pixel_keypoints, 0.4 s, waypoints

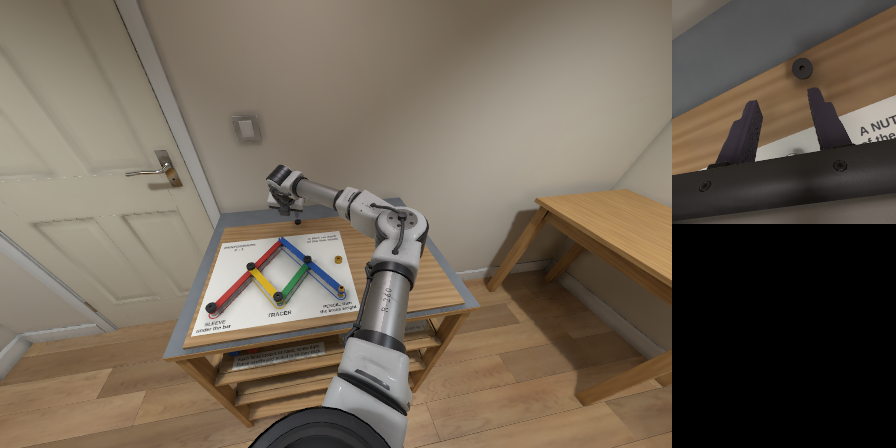R -170 -40 822, -9 36 93, 99 13 5, 44. Base. Camera 1374, 0 -79 -62

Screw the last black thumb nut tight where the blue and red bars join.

R458462553451479548468476555 B500500500
